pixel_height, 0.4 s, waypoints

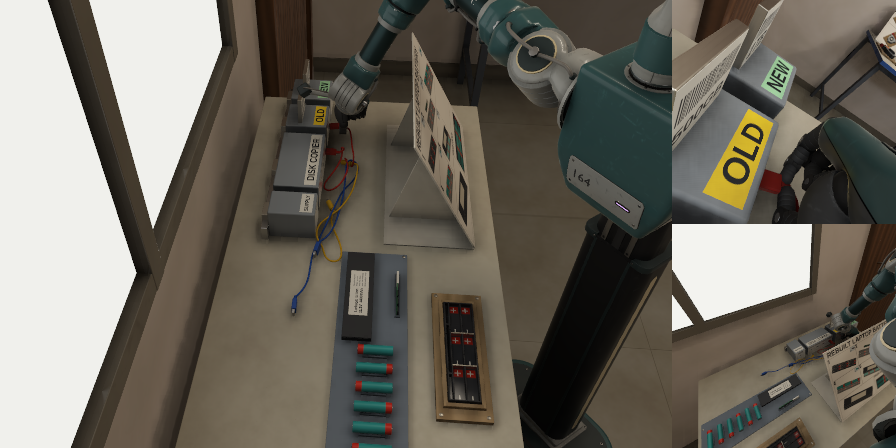R 22 981 1304, -6 100 8, 14 -7 99, 0, tips 14 37 106, 19 52 108, 7 45 62, -10 43 56, -22 42 51. Base. Camera 1012, 0 71 70, 100 -1 0

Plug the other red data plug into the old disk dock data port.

R344128031499499500500t505512494i503488492m500500500r500500500l500500500 B500500501
